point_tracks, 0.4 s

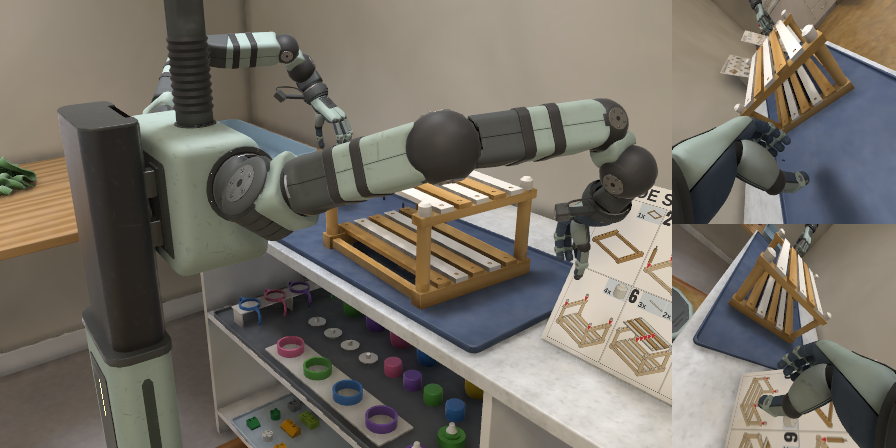R 361 58 1055, 1 92 38, -11 -38 92, 42, tips 13 12 105, 18 66 105, 3 66 105, -11 67 102. L -13 -193 1683, 2 93 38, -78 -22 59, 41, tips 12 -12 104, 18 -66 105, 3 -66 105, -10 -67 103. Base. Camera 634, -2 -93 -38
0: (580.1, 187.0, 1.009)
1: (579.2, 269.9, 1.027)
2: (562.1, 252.7, 1.083)
3: (0.013, 0.012, 0.105)
4: (0.018, 0.066, 0.105)
5: (0.003, 0.066, 0.105)
6: (-0.011, 0.067, 0.102)
10: (328.2, 95.3, 1.638)
11: (319.9, 142.3, 1.701)
12: (339.4, 146.1, 1.665)
13: (0.012, -0.012, 0.104)
14: (0.018, -0.066, 0.105)
15: (0.003, -0.066, 0.105)
16: (-0.010, -0.067, 0.103)
base: (0.000, 0.000, 0.000)

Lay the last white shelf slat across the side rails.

done
